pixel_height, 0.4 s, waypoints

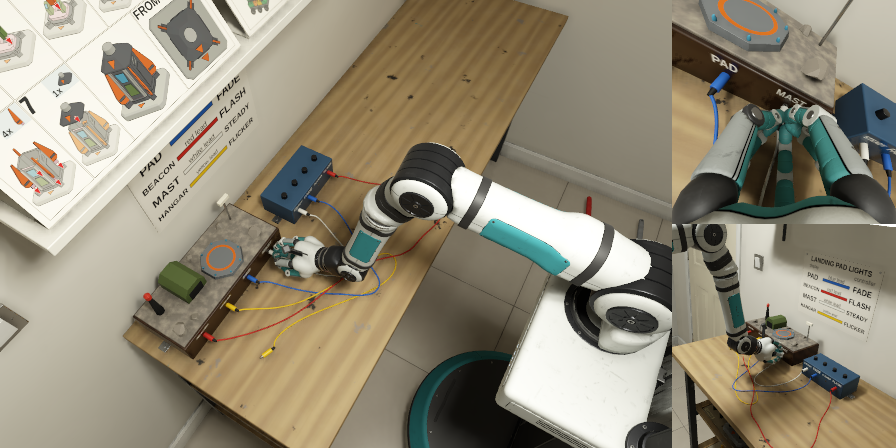R -193 1136 633, -79 47 38, 59 43 69, 6, tips 0 -10 145, 10 -3 145, 5 8 145, -6 12 147, -14 -6 146. Base. Camera 1190, -3 84 54, 100 4 0

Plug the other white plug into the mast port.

R274249056501500501494t500505497i491503494m495493494r507488492l513505493 B500500500
